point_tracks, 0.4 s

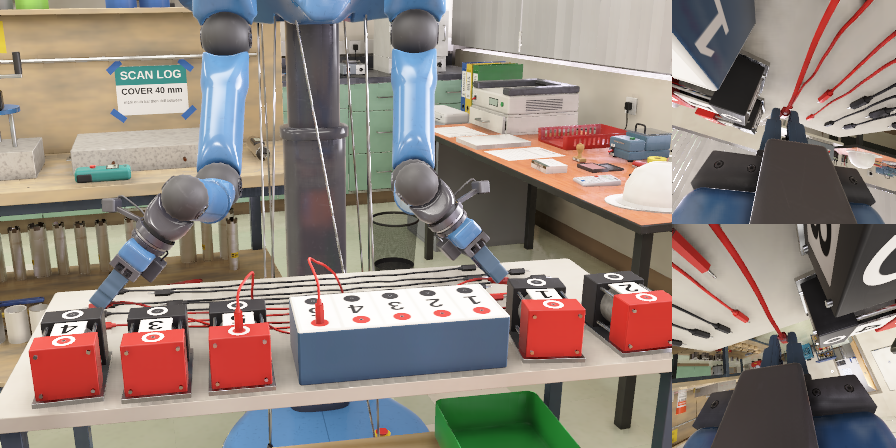R -390 124 1228, -65 75 15, 1 20 -98, 13. L 290 87 1336, 67 70 24, -19 -14 97, 13. Base. Camera 1399, -1 -96 -29
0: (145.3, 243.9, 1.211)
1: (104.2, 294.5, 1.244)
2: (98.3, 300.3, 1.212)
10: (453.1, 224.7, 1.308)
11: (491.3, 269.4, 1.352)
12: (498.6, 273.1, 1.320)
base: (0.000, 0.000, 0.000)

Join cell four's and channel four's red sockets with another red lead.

0: (126.3, 204.5, 1.177)
1: (98.3, 267.5, 1.209)
2: (92.2, 269.5, 1.189)
10: (444.5, 192.2, 1.292)
11: (477.9, 249.3, 1.313)
12: (482.9, 249.0, 1.293)
